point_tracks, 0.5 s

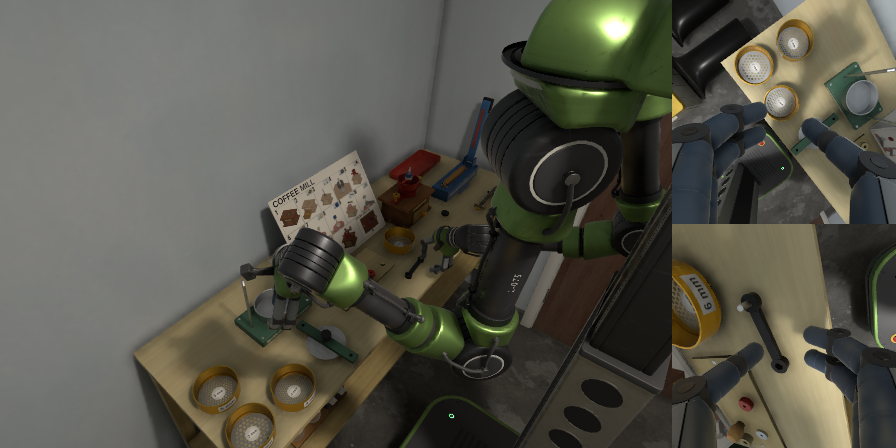R 299 119 1308, -25 58 77, 58 73 -36, 34, tips 0 -26 145, 12 25 147, -12 25 147. L -110 163 774, -29 71 64, -15 -69 70, 30, tips 0 24 146, 12 -23 147, -12 -23 147. Base. Camera 1765, -1 -78 -62
0: (446.2, 239.5, 1.215)
1: (423.3, 253.8, 1.318)
2: (434.5, 266.8, 1.298)
3: (0.000, -0.026, 0.145)
4: (0.012, 0.025, 0.147)
5: (-0.012, 0.025, 0.147)
10: (290.5, 268.3, 0.697)
11: (276.0, 298.3, 0.792)
12: (277.4, 320.6, 0.757)
13: (0.000, 0.024, 0.146)
14: (0.012, -0.023, 0.147)
15: (-0.012, -0.023, 0.147)
base: (0.000, 0.000, 0.000)

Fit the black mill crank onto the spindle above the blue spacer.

0: (416.4, 233.5, 1.221)
1: (405.8, 257.0, 1.314)
2: (416.8, 267.3, 1.280)
4: (0.012, 0.024, 0.146)
5: (-0.012, 0.024, 0.147)
10: (290.3, 268.2, 0.698)
11: (276.0, 298.1, 0.793)
12: (277.4, 320.5, 0.757)
13: (0.000, 0.025, 0.146)
14: (0.012, -0.023, 0.146)
